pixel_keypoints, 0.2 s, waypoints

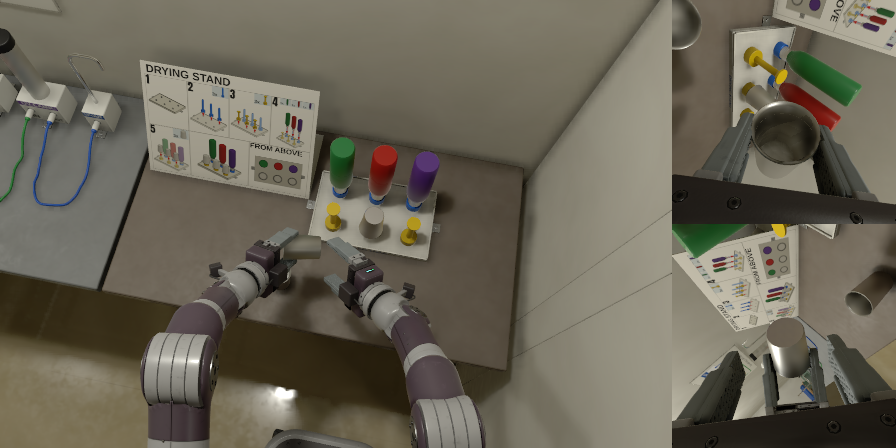R -4 76 1182, -58 -47 67, -8 85 53, 80. L -96 48 1215, 47 -40 79, 8 -87 -49, 57. Base. Camera 2193, 2 -37 -93

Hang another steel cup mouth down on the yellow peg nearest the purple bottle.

R523593523489515522485575521 L419574500453512502452554498 B500500500
